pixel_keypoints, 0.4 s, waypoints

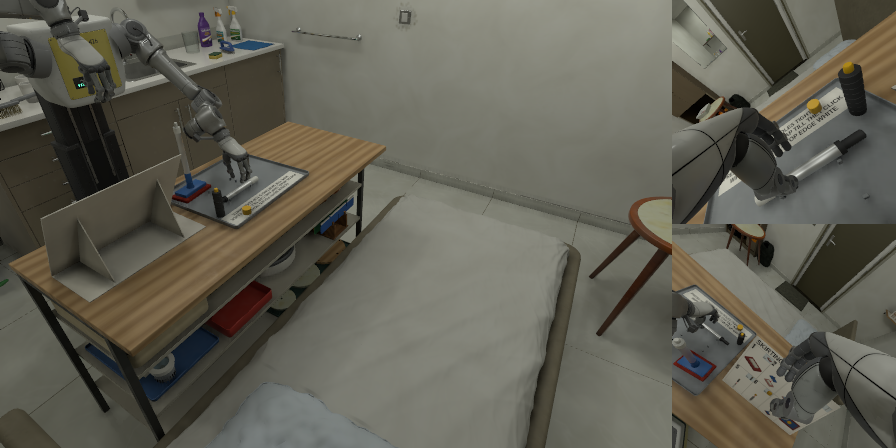R -666 -368 1117, -24 72 65, 87 46 -19, 34, tips 14 25 134, 25 75 135, 7 76 135, -11 76 131. L -376 -180 1522, -1 81 59, -87 -30 39, 37, tips 14 -24 134, 26 -78 135, 7 -78 136, -11 -43 71. Base. Camera 1630, 0 -81 -58

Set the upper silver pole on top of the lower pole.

R256240499255298500270309499t500500500i500501500m500500500r500500500 L398403520396441519409448516t500500500i500500500m500500500r500501500 B500500500
